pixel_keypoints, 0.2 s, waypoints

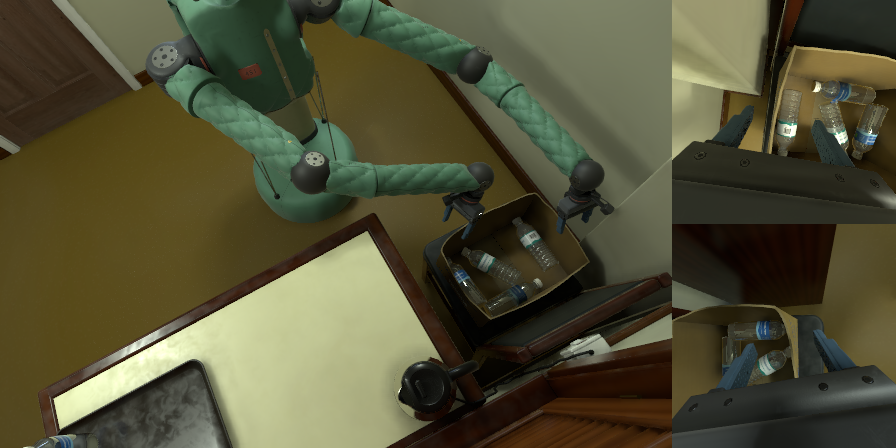R 392 8 1467, -14 71 69, -57 -63 53, 79. L 747 0 1411, 20 66 73, -92 39 -10, 81. Camera 2092, -16 -36 -92

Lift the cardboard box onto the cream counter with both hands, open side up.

R630465508 L740463509720510508746493508
